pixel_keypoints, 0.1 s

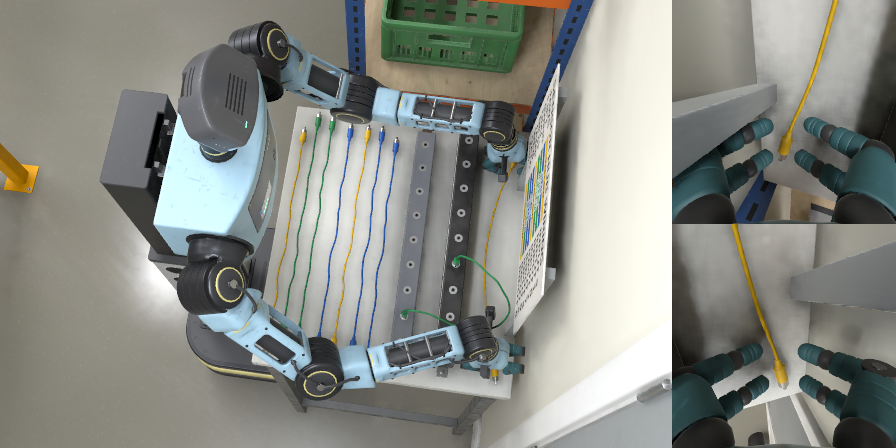R 341 294 1826, 35 36 87, 93 2 -38, 31, tips 19 -27 117, 19 20 115, -19 23 115, -19 -23 115. L 407 -134 1972, 33 35 87, -93 -2 36, 28, tips 19 27 122, 19 -18 118, -19 -19 118, -19 19 118. Base. Camera 1849, -4 -33 -94

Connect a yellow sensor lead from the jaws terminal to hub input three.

R647687503649704501670707502t500499495i500507497m500505497r500495497 L666379503663413503689412500t500500489i500492492m500493492r500507492 B500500500
